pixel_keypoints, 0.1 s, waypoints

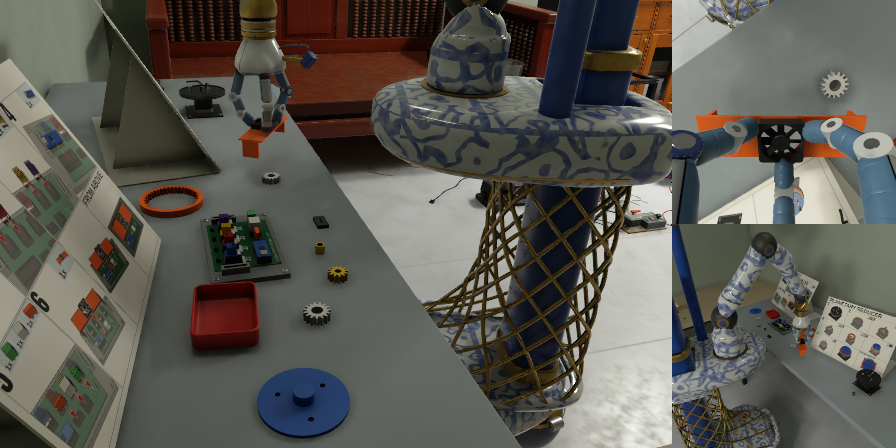R -135 -192 1078, -1 88 47, -69 33 -64, 39, tips 0 -33 146, 23 13 146, -20 12 146. Base. Camera 427, 3 -89 -46

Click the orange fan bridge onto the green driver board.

R420249471433347469414355476t500509497i489494495m510494496 B500500500
